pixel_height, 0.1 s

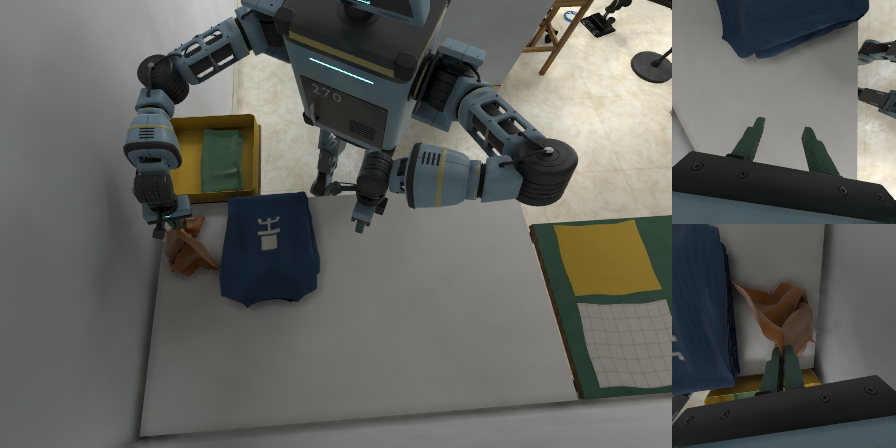R -457 905 337, -17 98 -7, -94 -18 -29, 4. L 80 824 323, -5 99 -12, 34 13 93, 52. Base. Camera 1114, 1 94 35, 100 -1 0

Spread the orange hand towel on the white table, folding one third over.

R169220249496498504496 L362219289 B500500500
